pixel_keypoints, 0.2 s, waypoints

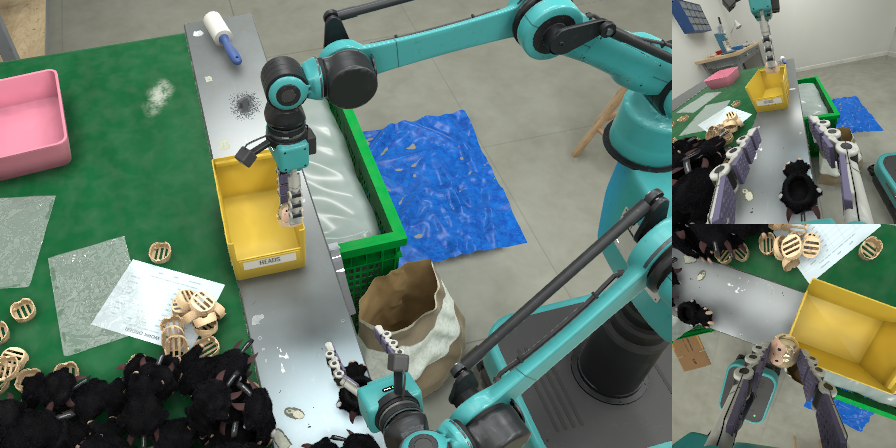R -83 -33 1244, -1 73 68, -36 -64 68, 41. L 33 194 1100, -33 -46 82, 93 -29 21, 72. Camera 1132, -1 -64 -77

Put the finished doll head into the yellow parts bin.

R436376567439459574430432564 L549751500546664501493692500
